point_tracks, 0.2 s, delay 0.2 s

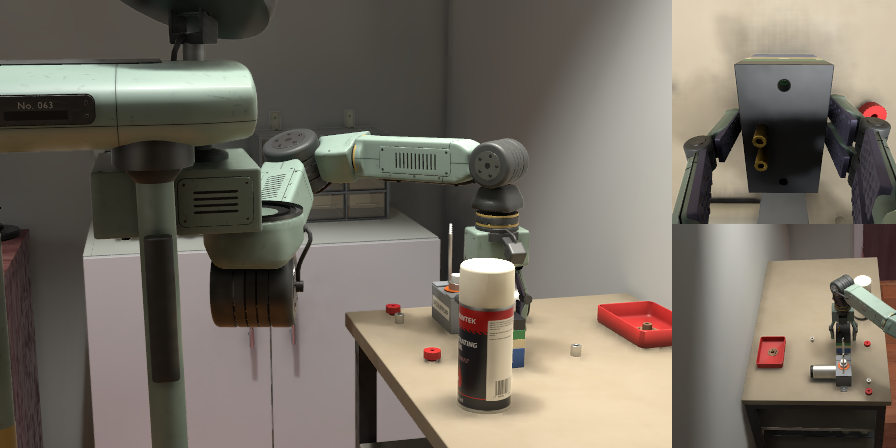R 240 151 1414, 1 98 20, -98 5 -20, 72. Base. Camera 486, -1 -98 -20
0: (495.4, 245.4, 1.390)
1: (521.7, 320.4, 1.424)
2: (464.3, 324.6, 1.405)
base: (0.000, 0.000, 0.000)

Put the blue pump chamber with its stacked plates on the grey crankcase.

0: (494.7, 259.5, 1.394)
1: (521.1, 333.9, 1.428)
2: (463.9, 338.4, 1.409)
